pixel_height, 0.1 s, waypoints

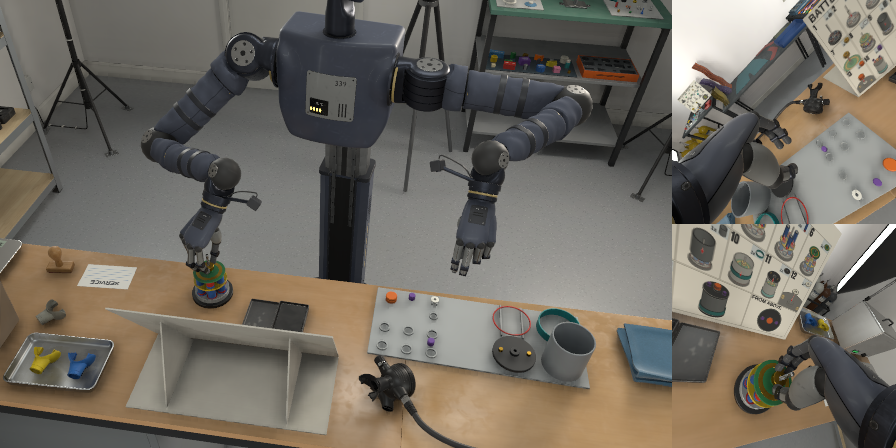R -272 1008 994, 1 100 0, -56 0 -83, 17, tips 14 30 124, 24 62 125, 6 61 125, -9 40 59, -21 40 53. L 289 878 890, 0 100 0, 27 0 96, 31, tips 15 -24 125, 24 -70 126, 6 -70 125, -10 -40 66, -21 -39 59. Base. Camera 1112, 2 66 75, 100 -3 0

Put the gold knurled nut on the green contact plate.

R207263104500513501498t500499500i500501500m500501500r500500501l500500501 L460260234500500500499m500500500r500499500l500500500 B500500500
